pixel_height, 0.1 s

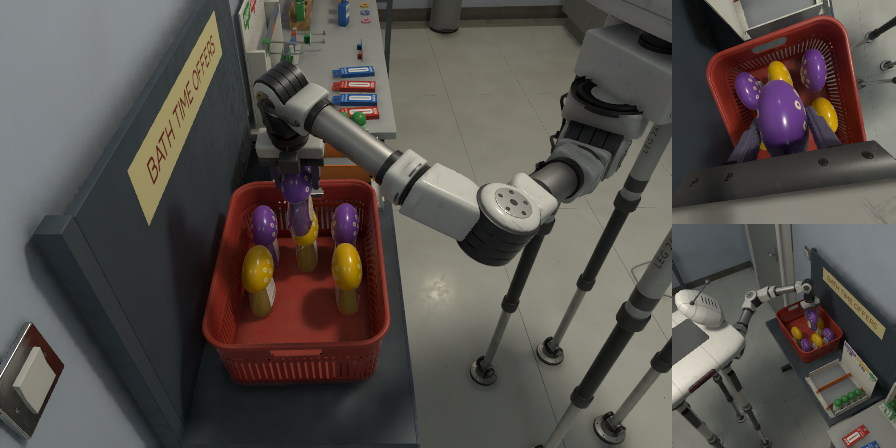R -85 555 717, 1 97 26, 100 0 -6, 59. Base. Camera 839, -2 68 73, 100 2 0

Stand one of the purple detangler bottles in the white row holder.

R299161288501499500494 B500500500
